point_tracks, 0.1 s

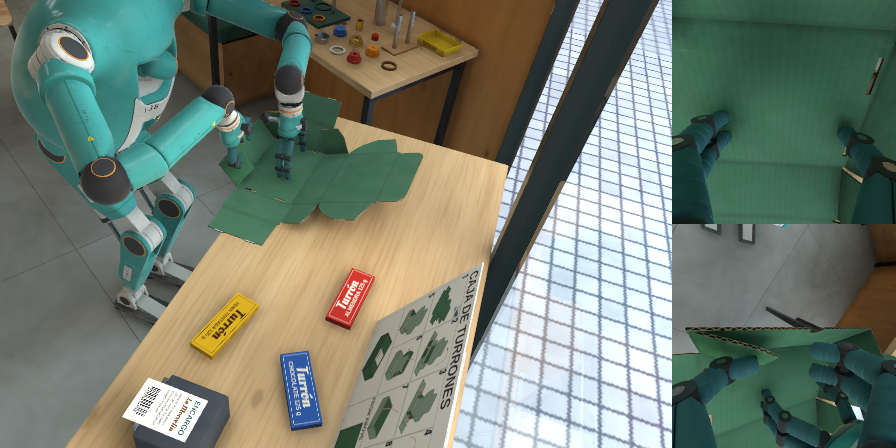R -242 -193 1435, 8 32 94, 16 -94 31, 45, tips 0 -32 129, 12 31 130, -12 31 130. L -115 -175 1497, 0 74 67, 35 -63 70, 111, tips 0 65 145, 12 -63 147, -12 -63 147. Base. Camera 959, 10 -70 -70
0: (230.0, 126.1, 1.321)
1: (239.2, 160.0, 1.425)
2: (244.4, 137.3, 1.445)
3: (0.000, -0.032, 0.129)
4: (0.012, 0.031, 0.130)
5: (-0.012, 0.031, 0.130)
10: (290.4, 119.9, 1.417)
11: (302.0, 145.7, 1.543)
12: (282.6, 172.0, 1.451)
13: (0.000, 0.065, 0.145)
14: (0.012, -0.063, 0.147)
15: (-0.012, -0.063, 0.147)
base: (0.000, 0.000, 0.000)

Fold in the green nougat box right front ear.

0: (230.2, 127.0, 1.321)
1: (239.2, 160.7, 1.424)
2: (244.9, 138.3, 1.444)
3: (0.000, -0.031, 0.129)
10: (289.6, 124.9, 1.426)
11: (301.6, 149.1, 1.552)
12: (282.4, 176.3, 1.464)
13: (0.000, 0.064, 0.145)
14: (0.012, -0.065, 0.147)
15: (-0.012, -0.064, 0.147)
